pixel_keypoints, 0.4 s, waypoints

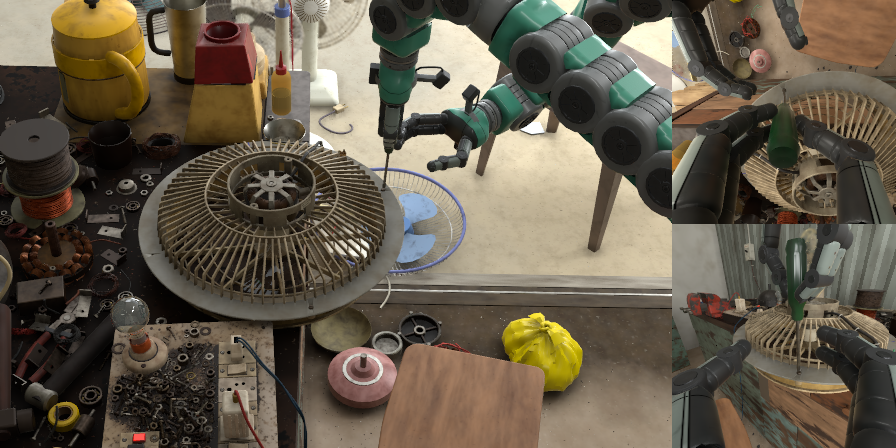R 138 -123 1662, -77 41 -49, -63 -57 53, 66, tips 0 -42 145, 12 40 146, -12 41 147. L 88 -149 1610, -5 70 71, -9 71 -70, 12, tips 0 17 145, 12 -14 146, -12 -10 146. Camera 1163, 3 -74 -67

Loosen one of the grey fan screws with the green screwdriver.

R630353501598412499562370501t500500500i500500500m500500500 L559277501552371503553359498t500479490i500517492m500515493
